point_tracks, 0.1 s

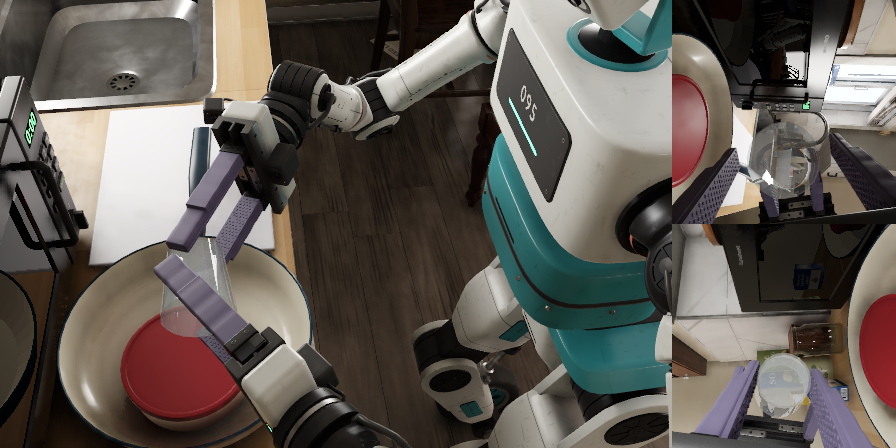R -142 35 688, -38 76 -53, 20 63 75, 54. L -135 77 651, -65 -49 58, -19 -63 -75, 100. Camera 1641, 1 -67 -74
0: (247.1, 171.8, 0.752)
1: (180.1, 234.6, 0.660)
2: (206.3, 278.4, 0.716)
10: (268.6, 382.3, 0.582)
11: (169.2, 267.0, 0.606)
12: (213.6, 335.4, 0.696)

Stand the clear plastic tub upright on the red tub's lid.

0: (247.0, 171.7, 0.752)
1: (180.8, 235.7, 0.661)
2: (205.6, 277.5, 0.715)
10: (268.7, 381.7, 0.582)
11: (177.6, 279.2, 0.621)
12: (206.9, 324.9, 0.681)
